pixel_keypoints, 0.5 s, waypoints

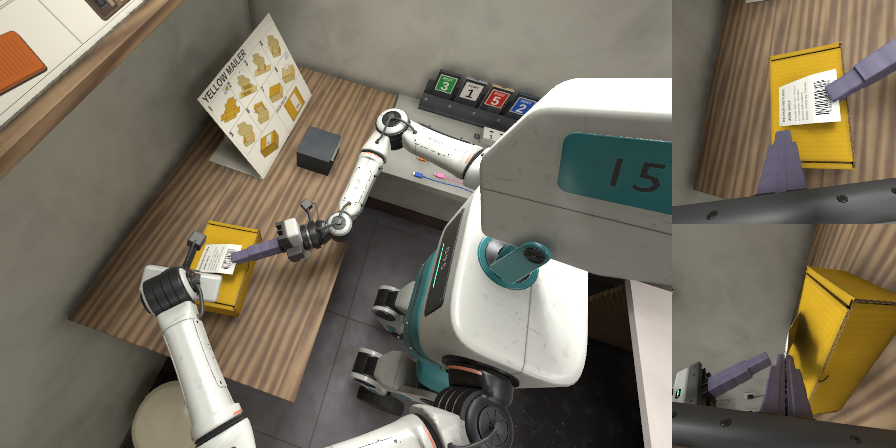R -237 82 785, -96 29 0, 15 49 86, 0. L -320 117 737, -28 6 96, 94 21 26, 0. Base. Camera 874, 9 -46 -88

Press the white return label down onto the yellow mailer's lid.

R450535529403554534404557525 L366555591375551577367549578 B500500500
